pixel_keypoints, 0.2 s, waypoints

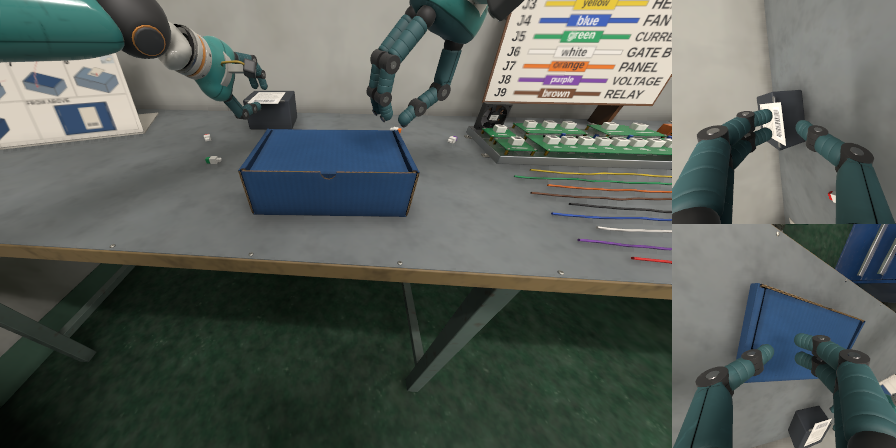R 81 -153 300, -38 73 57, -87 -7 -49, 22, tips 0 -20 145, 12 19 146, -12 19 146. L -171 -278 481, 28 -18 94, -17 96 23, 25, tips 0 22 145, 12 -21 147, -12 -21 147. Base. Head 0 42. Camera 1023, 0 -74 -67

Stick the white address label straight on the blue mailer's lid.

R634166563577334543558317568t500503501i500496500m500496500 L375267501419323501421289501t500500500i500500500m500500500 B500500500 E500500
